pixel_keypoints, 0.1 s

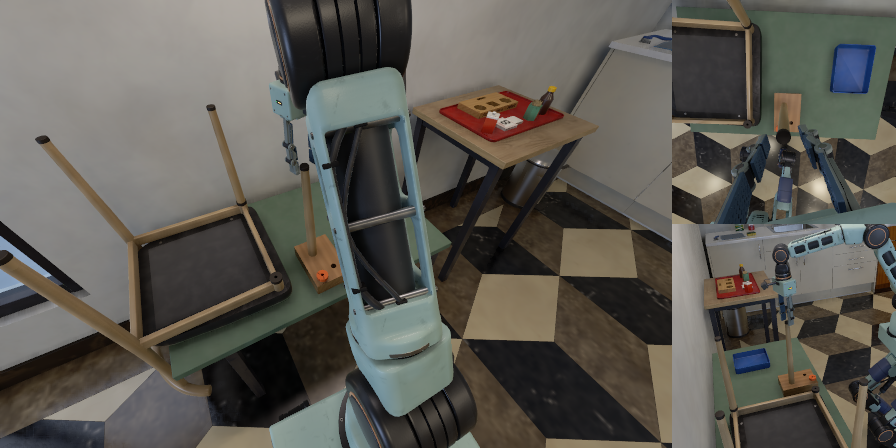R -77 -155 681, 0 70 72, 69 -52 50, 50. Base. Camera 794, 0 -69 -72

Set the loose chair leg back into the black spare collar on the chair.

R464355544460430541476414536 B500500500
